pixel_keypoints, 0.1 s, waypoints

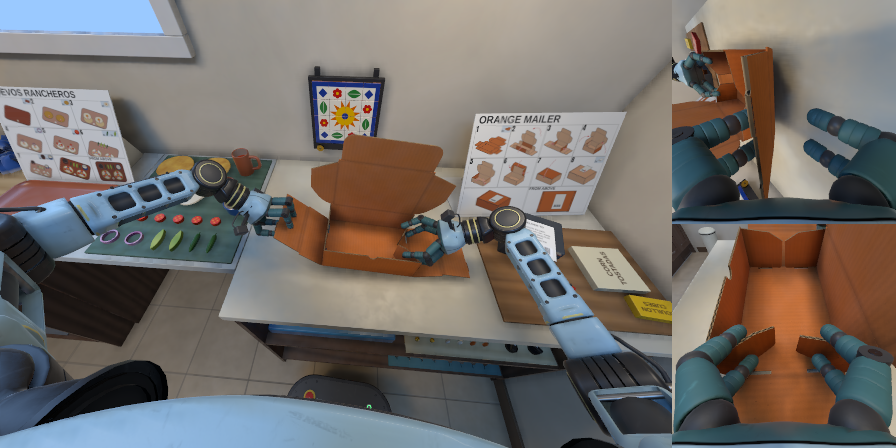R 195 51 625, -85 22 48, 13 -80 59, 75, tips 19 -46 130, 19 46 130, -19 40 130, -19 -38 129. L -124 7 620, 71 48 51, -70 39 60, 40, tips 19 28 112, 19 -28 113, -19 -29 113, -19 28 113. Base. Head 8 52. Camera 579, 0 -62 -79

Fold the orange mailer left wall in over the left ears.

R619516508571554501569505510t499496502i500504502m500510501r500488503 L411465498445509503459494496t500501501i500500500m500501499r500501501 B500500500 E499500
